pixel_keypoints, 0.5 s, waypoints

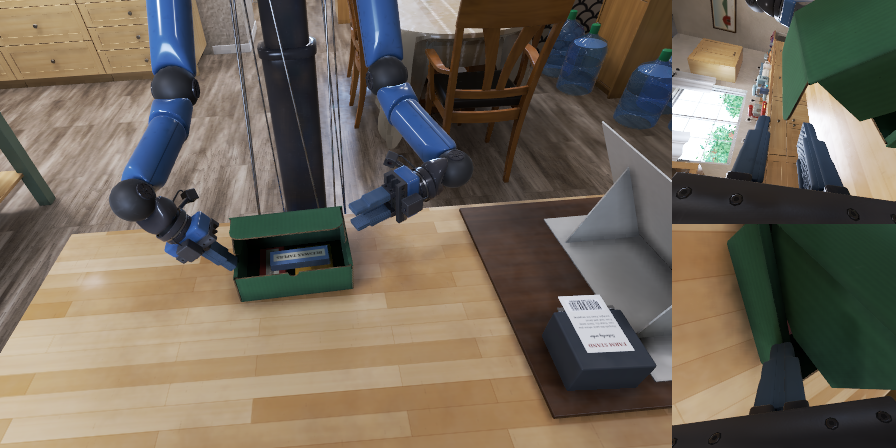R -220 78 847, 61 54 58, 78 -52 -34, 0. L 42 -16 760, -87 42 -26, 12 68 72, 30. Base. Camera 705, -4 -74 -67

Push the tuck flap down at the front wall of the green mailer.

R348513507391562508399553506 L548394446514478476512472474 B500500500
